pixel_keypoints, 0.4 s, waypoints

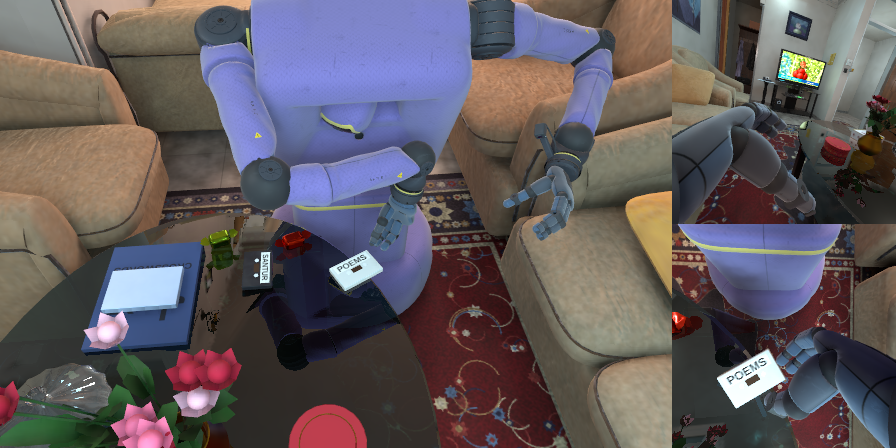R 90 36 996, -50 87 6, 38 15 91, 38, tips 16 13 105, 26 67 106, 7 67 106. L 347 -16 858, -77 62 15, -26 -52 82, 83, tips 17 11 104, 26 -92 107, 7 -92 107. Camera 814, -2 -69 -72

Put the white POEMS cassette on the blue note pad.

R583472533541524524550539524t500499500i500500500m500500500 L742424500
